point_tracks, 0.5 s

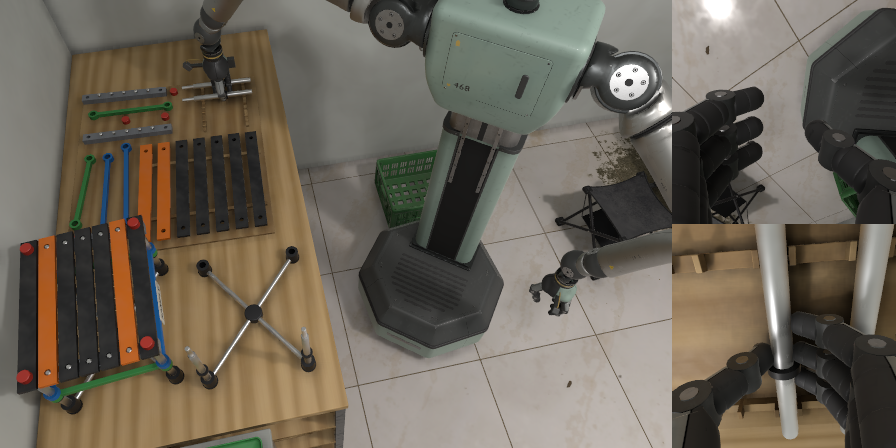R -360 -416 1665, 0 54 84, -17 -83 53, 10, tips 0 -15 145, 23 13 147, 0 13 147, -23 13 146. L 627 233 1562, 0 54 84, -89 -38 24, 30, tips 0 25 145, 23 -23 146, 0 -23 146, -23 -23 146. Base. Camera 2050, 0 -54 -84
0: (214.3, 62.0, 1.564)
1: (222.0, 95.5, 1.656)
2: (221.4, 88.8, 1.673)
3: (0.000, -0.015, 0.145)
4: (0.023, 0.013, 0.147)
5: (0.000, 0.013, 0.147)
6: (-0.023, 0.013, 0.146)
10: (559.6, 283.0, 1.461)
11: (536.7, 297.5, 1.568)
12: (553.3, 304.4, 1.556)
13: (0.000, 0.025, 0.145)
14: (0.023, -0.023, 0.146)
15: (0.000, -0.023, 0.146)
16: (-0.023, -0.023, 0.146)
base: (0.000, 0.000, 0.000)

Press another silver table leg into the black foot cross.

0: (212.3, 54.6, 1.533)
1: (220.0, 88.4, 1.628)
2: (219.5, 84.1, 1.639)
3: (0.000, 0.003, 0.136)
4: (0.023, 0.001, 0.143)
5: (0.000, 0.002, 0.143)
6: (-0.023, 0.003, 0.142)
13: (0.000, 0.024, 0.144)
